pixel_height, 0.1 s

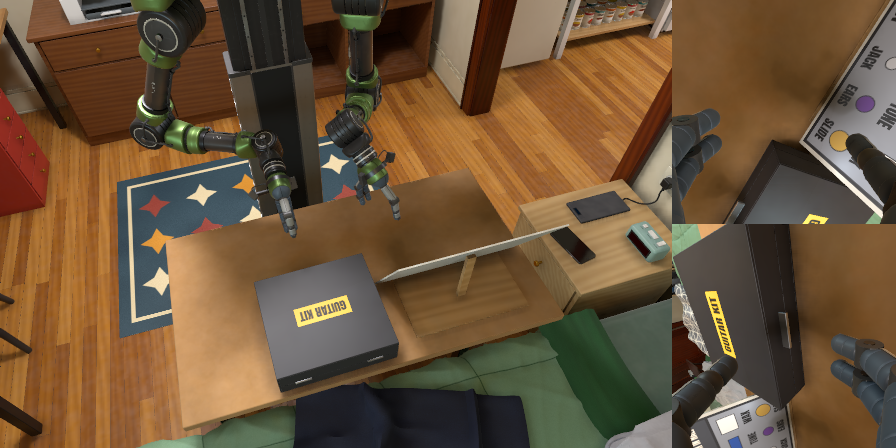R -159 1051 845, 22 75 -62, -18 66 73, 76, tips 0 -47 146, 12 46 147, -12 46 147. L 80 1019 889, 19 97 -14, 65 -23 -72, 102, tips 0 60 145, 12 -59 147, -12 -59 147. Base. Camera 1198, -3 77 63, 100 4 0

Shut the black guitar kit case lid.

R288223169507500503516t500489500i500511500m500511500 L380204183500500500511t500508500i500492500m500492500 B500500500
